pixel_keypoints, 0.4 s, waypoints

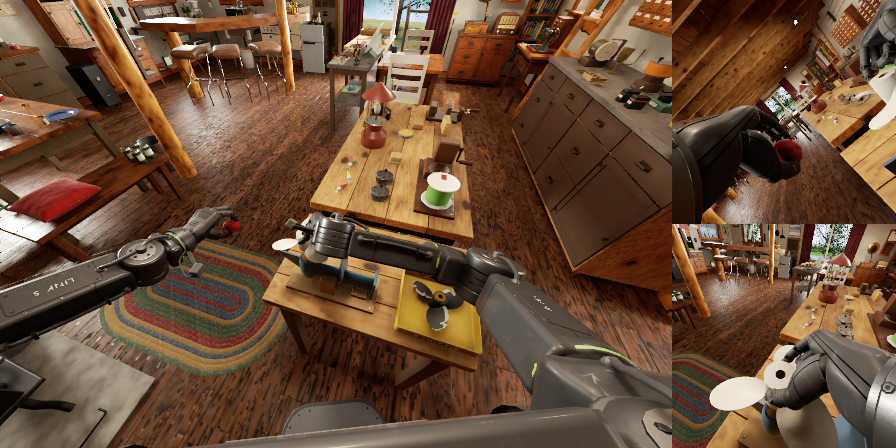R -86 27 609, -55 44 70, 24 -72 65, 23, tips 13 14 104, 14 62 105, 5 38 53, -9 36 47, -18 35 42. L -277 4 593, 25 11 96, -31 95 -3, 25, tips 13 -20 104, 19 -57 105, 5 -57 105, -8 -36 47, -18 -35 43. Base. Camera 715, 0 -67 -74

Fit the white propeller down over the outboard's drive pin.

R492499554468532555471522538t503523494i502478493m500500500r500500500l501499501 L356492500394509500397493499t502482495i499509498m501508497r500501500l500500500
